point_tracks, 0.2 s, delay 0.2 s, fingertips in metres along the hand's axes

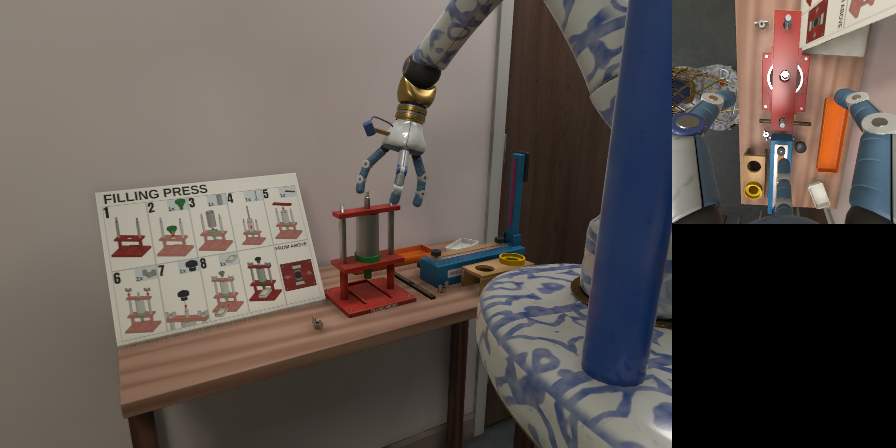R 112 -60 944, -23 97 12, 0 -12 99, 122, tips 0 -67 147, 60 35 147, -60 35 147. Base. Camera 1137, -3 -96 -27
0: (404.6, 135.3, 0.930)
1: (394.5, 195.9, 0.874)
2: (386.5, 191.8, 1.015)
3 thumb: (0.000, -0.067, 0.147)
4 index: (0.060, 0.035, 0.147)
5 middle: (-0.060, 0.035, 0.147)
base: (0.000, 0.000, 0.000)

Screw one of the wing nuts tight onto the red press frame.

0: (367.8, 120.4, 0.894)
1: (370.7, 186.2, 0.863)
2: (346.8, 178.4, 0.967)
3 thumb: (0.000, -0.059, 0.146)
4 index: (0.044, 0.026, 0.146)
5 middle: (-0.045, 0.026, 0.147)
